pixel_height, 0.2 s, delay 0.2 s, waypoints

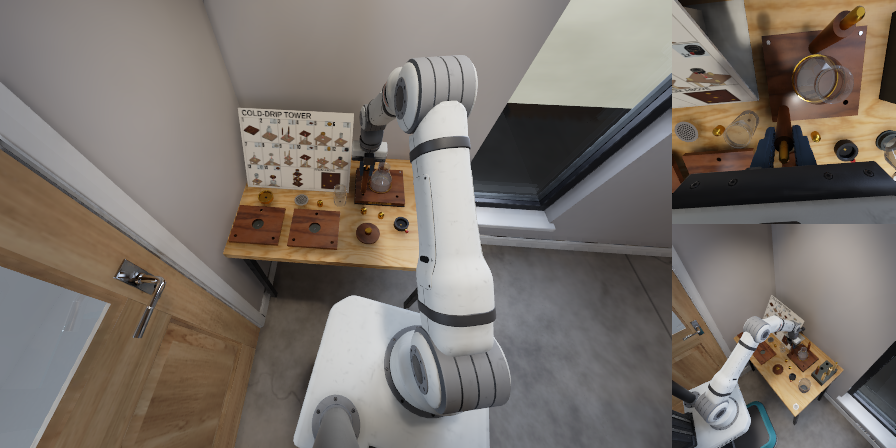R 108 692 638, 0 100 0, 100 0 -8, 21. Camera 844, 0 86 52, 100 0 0

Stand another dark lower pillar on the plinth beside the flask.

R365172144501500499495
